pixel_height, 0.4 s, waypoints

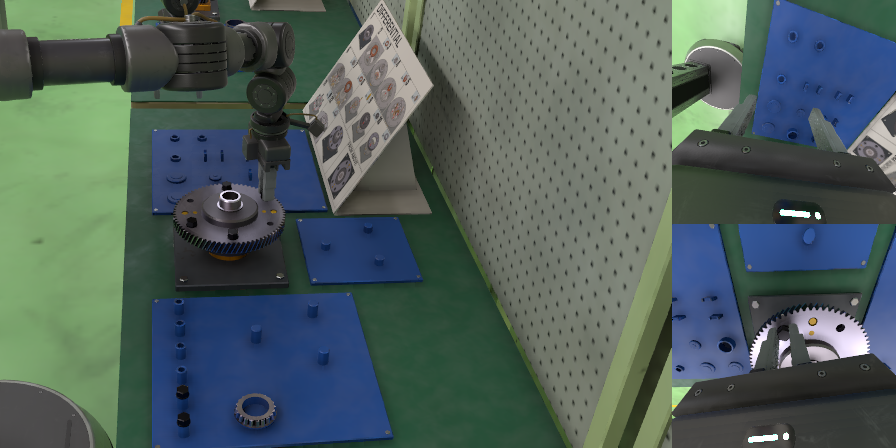R -51 881 1430, 0 100 0, 36 0 -93, 16. L -252 826 1701, 0 100 0, 98 0 21, 75. Base. Camera 987, 5 55 83, 100 -9 0

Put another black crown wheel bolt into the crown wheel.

R265190105500485500511 L177091161 B500500500
